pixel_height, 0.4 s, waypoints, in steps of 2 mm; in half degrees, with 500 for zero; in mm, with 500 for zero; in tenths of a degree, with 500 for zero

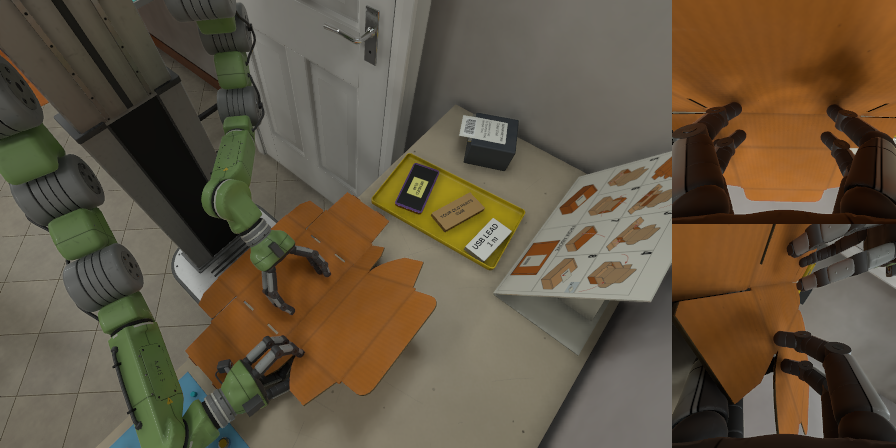R -105 719 138, 75 18 63, -21 -85 49, 3, tips 18 -21 143, 18 -3 135, -18 3 137, -18 -13 141. L -99 749 269, 55 67 -50, 67 0 74, 95, tips 18 56 147, 18 -55 146, -18 -55 147, -18 55 147. Base. Camera 1578, -4 87 50, 100 4 0

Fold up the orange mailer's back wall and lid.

R294340432477492495517t500498502i500516510m500511507r500490505 L304288412501499501483t501496500i500505501m500500500r500500500 B500500500
